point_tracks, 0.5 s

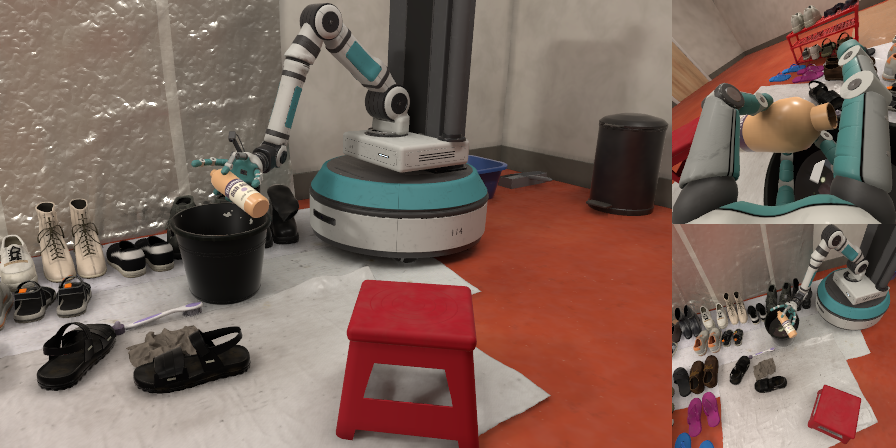R -288 -104 1503, -40 41 -82, -14 86 49, 52, tips 0 -34 145, 89 -29 145, 19 27 145, -16 31 145, -89 -29 145. Camera 694, 0 -95 -31
0: (247.9, 167.5, 1.601)
1: (224.3, 170.1, 1.485)
2: (223.0, 194.9, 1.520)
3: (0.000, -0.034, 0.145)
4: (0.089, -0.029, 0.145)
5: (0.019, 0.027, 0.145)
6: (-0.016, 0.031, 0.145)
7: (-0.089, -0.029, 0.145)

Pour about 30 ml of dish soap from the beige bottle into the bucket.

0: (248.3, 173.1, 1.605)
1: (223.7, 176.1, 1.492)
2: (224.2, 196.9, 1.516)
3: (0.000, -0.007, 0.131)
5: (0.005, 0.007, 0.135)
6: (-0.006, 0.007, 0.134)
